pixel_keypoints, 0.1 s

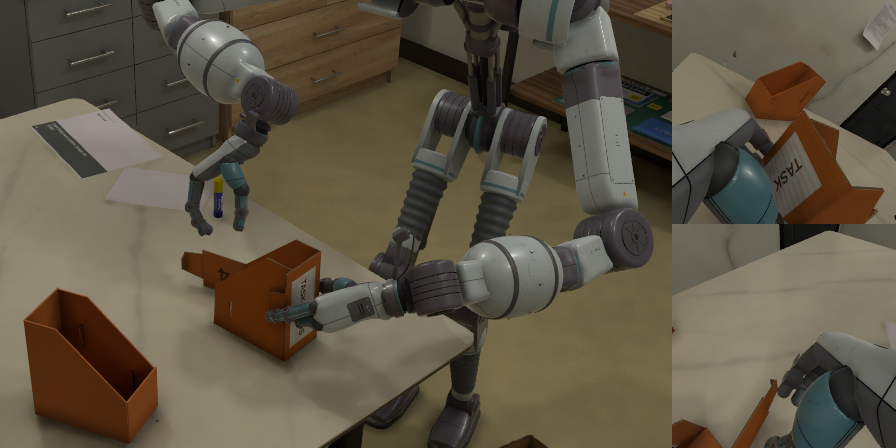R -219 -1 1924, 10 99 2, -95 9 30, 49, tips 21 23 153, 30 93 155, 6 93 155. L -69 135 1762, -67 -1 74, 67 -43 61, 59, tips 21 -4 154, 21 -112 155, 9 -55 81. Base. Camera 1153, 6 -85 -53

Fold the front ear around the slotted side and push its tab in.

R379429513401519512367521516t500500500i500500500m500500500 L506621500472600497447627503t501478500i502521501m500499498 B500500500
